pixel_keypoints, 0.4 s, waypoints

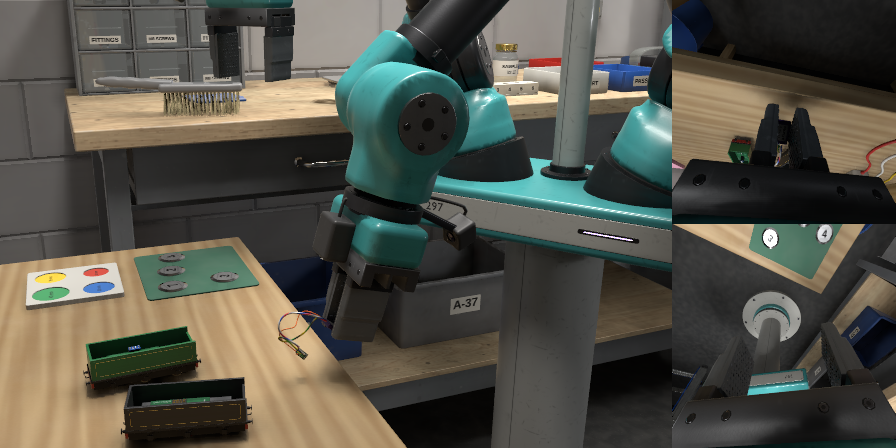R -101 -187 875, 0 95 30, -83 -17 54, 70. L 12 87 653, -25 94 23, 36 31 -88, 14. Camera 329, 0 -95 -30

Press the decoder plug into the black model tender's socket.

R411124500426268517404266484 L556325474525533478512517473
